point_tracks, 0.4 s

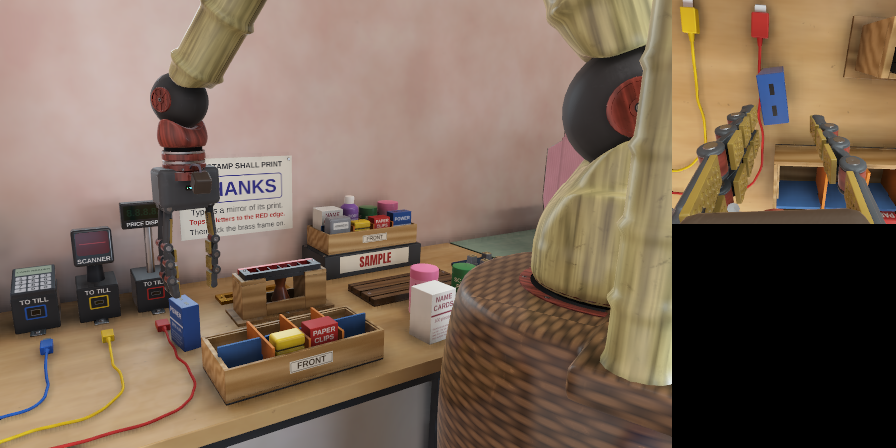R -231 87 779, 0 97 23, 82 -13 56, 51. Camera 1179, 1 -98 -22
0: (186.2, 203.7, 0.752)
1: (168.9, 281.4, 0.759)
2: (212.4, 272.9, 0.799)

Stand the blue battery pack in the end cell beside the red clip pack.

0: (172.0, 203.7, 0.760)
1: (155.6, 281.1, 0.765)
2: (197.6, 271.6, 0.810)
